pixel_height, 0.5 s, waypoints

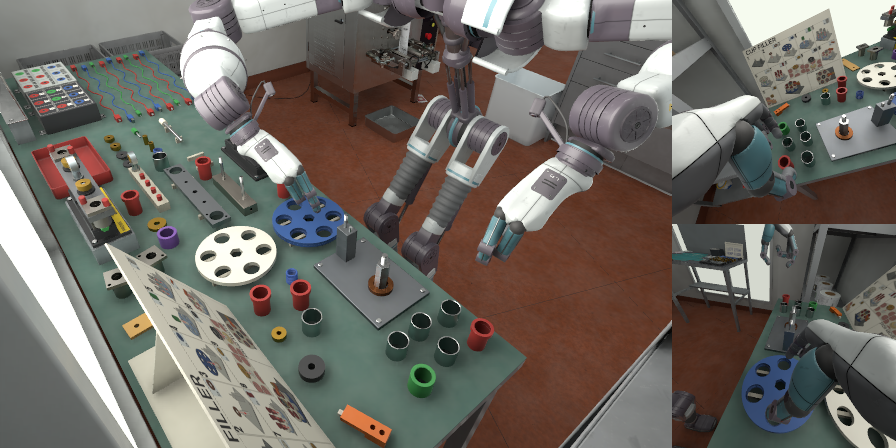R -56 614 791, 36 90 23, 54 0 -84, 62, tips 22 2 153, 22 114 155, 9 54 93. L 286 515 530, -10 99 12, 68 -1 74, 38, tips 23 -18 143, 22 -99 145, 9 -54 93. Base. Camera 710, 2 67 75, 100 -3 0

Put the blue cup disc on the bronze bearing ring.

R307206061502487497501t500500500i500500500m500500500 L565247227486507488499t500500500i501500500m500500500 B500500500
